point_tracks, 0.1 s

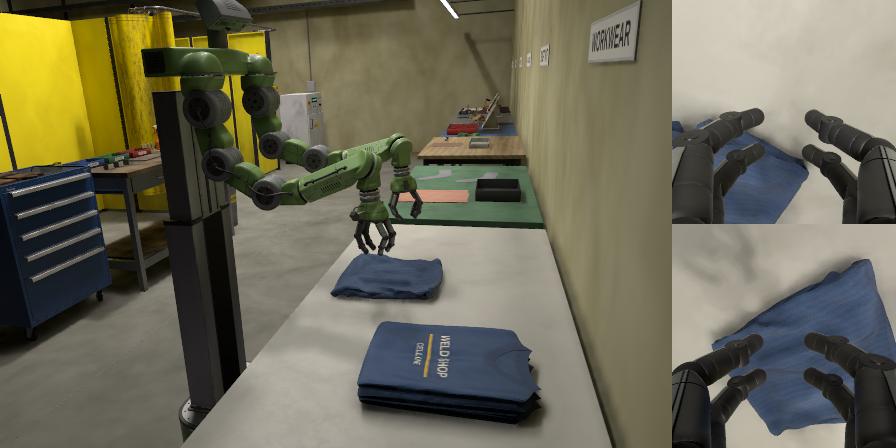R 121 74 1508, 14 96 24, -75 -6 66, 35, tips 18 -25 146, 18 26 146, -18 26 146, -18 -25 146. L 258 -32 1849, 14 96 25, 98 -17 9, 35, tips 18 26 146, 18 -26 146, -18 -26 147, -18 26 146. Base. Camera 1448, -5 -96 -28
0: (370.6, 208.8, 1.479)
1: (383.2, 248.5, 1.490)
2: (368.4, 246.9, 1.526)
3: (0.018, -0.025, 0.146)
4: (0.018, 0.026, 0.146)
5: (-0.018, 0.026, 0.146)
6: (-0.018, -0.025, 0.146)
10: (402.1, 182.1, 1.819)
11: (412.9, 212.9, 1.852)
12: (398.3, 215.4, 1.847)
13: (0.018, 0.026, 0.146)
14: (0.018, -0.026, 0.146)
15: (-0.018, -0.026, 0.147)
16: (-0.018, 0.026, 0.146)
base: (0.000, 0.000, 0.000)

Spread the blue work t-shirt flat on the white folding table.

0: (371.8, 210.0, 1.478)
1: (384.3, 249.6, 1.491)
2: (368.8, 248.0, 1.526)
6: (-0.018, -0.026, 0.146)
10: (400.3, 184.1, 1.799)
11: (411.3, 215.4, 1.830)
12: (396.2, 217.7, 1.828)
